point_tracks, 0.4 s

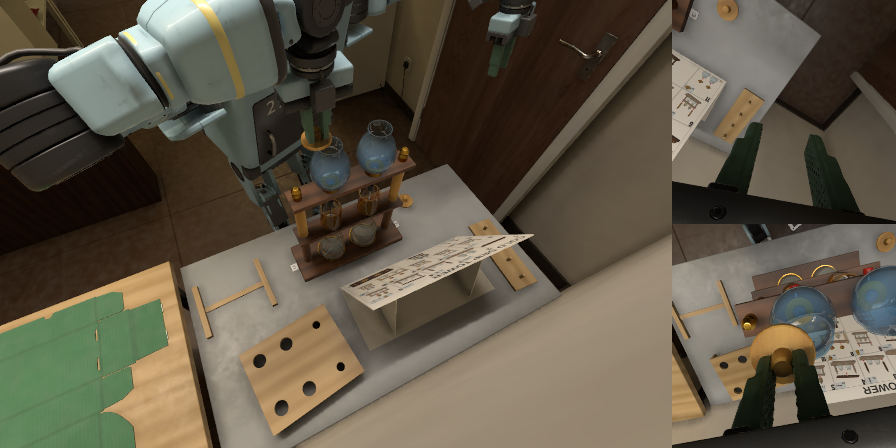R -34 -160 540, 0 53 85, 90 -37 23, 16. L 397 -385 751, 13 61 78, 70 -62 37, 38. Base. Camera 1604, 0 -52 -86
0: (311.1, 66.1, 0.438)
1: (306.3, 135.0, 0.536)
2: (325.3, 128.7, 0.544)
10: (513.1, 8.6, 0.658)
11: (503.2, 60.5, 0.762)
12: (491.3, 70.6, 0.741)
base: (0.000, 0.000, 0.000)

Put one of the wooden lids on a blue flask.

0: (327.3, 71.2, 0.457)
1: (324.2, 135.9, 0.556)
2: (334.3, 132.5, 0.561)
10: (513.5, 9.0, 0.659)
11: (503.4, 60.8, 0.763)
12: (491.6, 70.8, 0.741)
